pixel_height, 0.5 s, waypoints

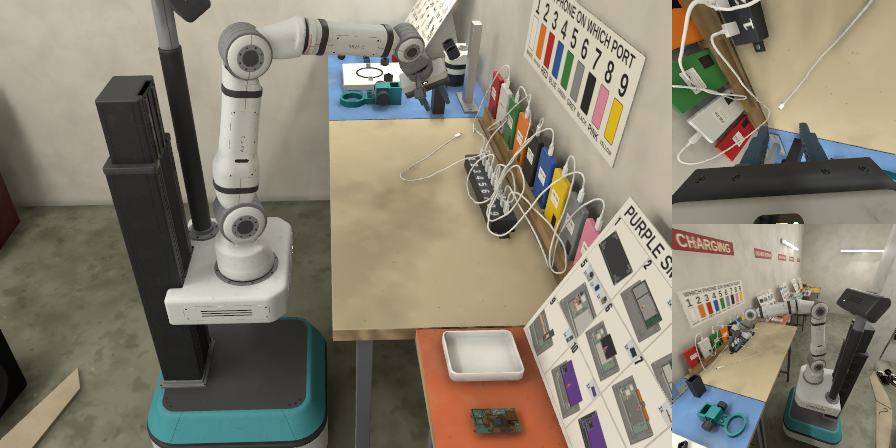R 250 634 1403, 44 82 37, -90 43 11, 42. Base. Camera 772, -1 59 81, 100 1 0

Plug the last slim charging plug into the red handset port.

R443120077546544521500 B500500500
